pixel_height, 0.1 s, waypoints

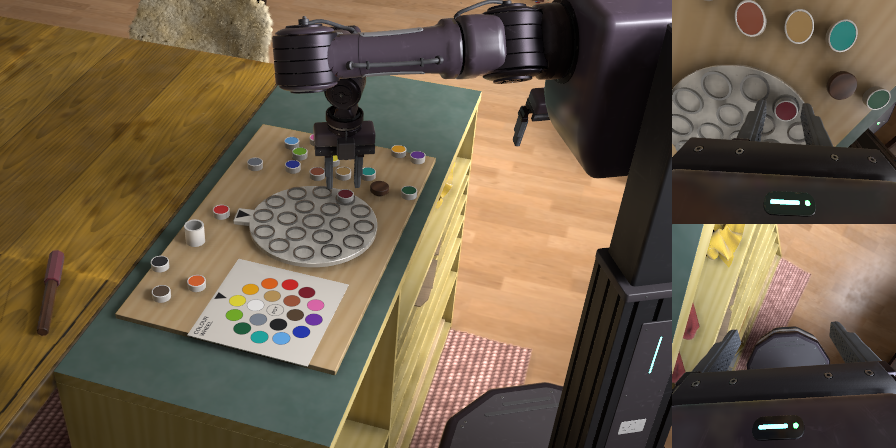R 438 1013 1629, -6 96 27, 98 1 20, 110. L 30 1038 1499, 0 100 1, 100 0 9, 42. Base. Camera 1100, 1 61 80, 100 -2 0

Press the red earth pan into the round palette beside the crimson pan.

R545135087498500499500 L327165062500499501500 B500500500
